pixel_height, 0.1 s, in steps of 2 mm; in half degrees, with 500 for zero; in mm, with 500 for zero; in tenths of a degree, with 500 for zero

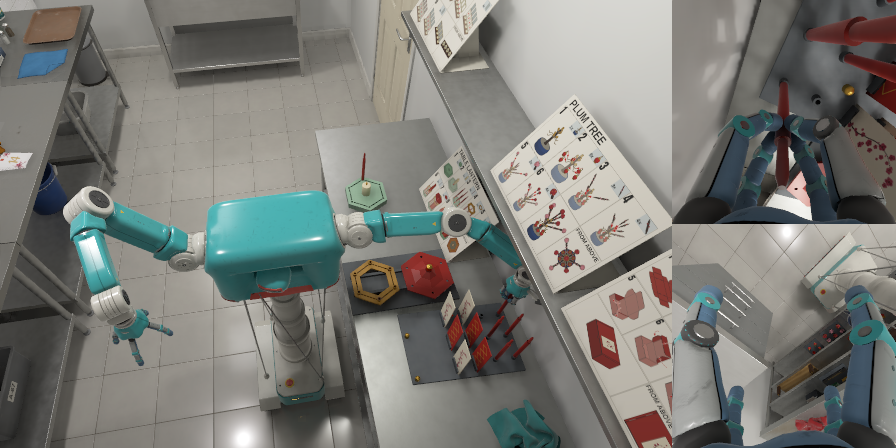R -539 1167 457, 0 100 0, 99 0 17, 126, tips 0 -73 123, 72 0 123, 0 72 123, -72 0 123. L 636 1432 711, 0 100 -1, -19 -1 -98, 9, tips 0 10 123, 11 0 123, 0 -12 123, -11 0 123. Base. Camera 2451, 0 81 59, 100 0 0

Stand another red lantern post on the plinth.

R142336642 L510295517500500500491t500484490i477500484m500522485r523500484
